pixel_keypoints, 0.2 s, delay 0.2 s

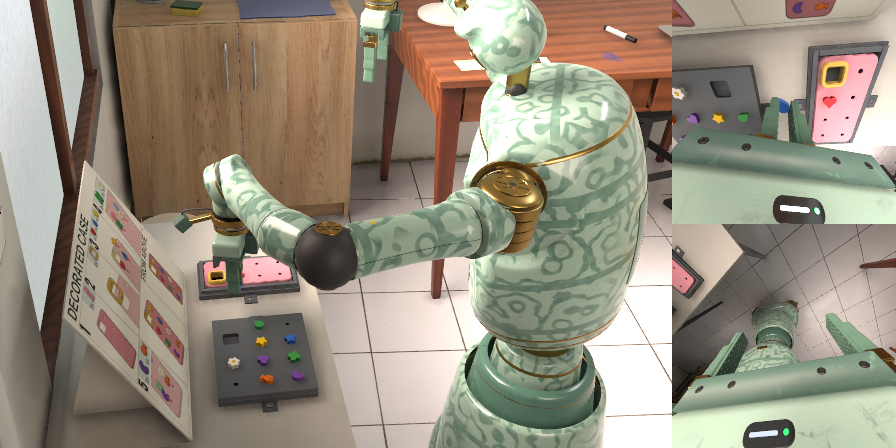R 80 -321 1685, -3 83 55, 26 -53 81, 110. L -179 105 1496, -3 84 55, 12 -54 83, 14. Base. Camera 984, 3 -83 -55

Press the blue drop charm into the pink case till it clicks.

R542174500531279500546243500 L397463552402540546397548555
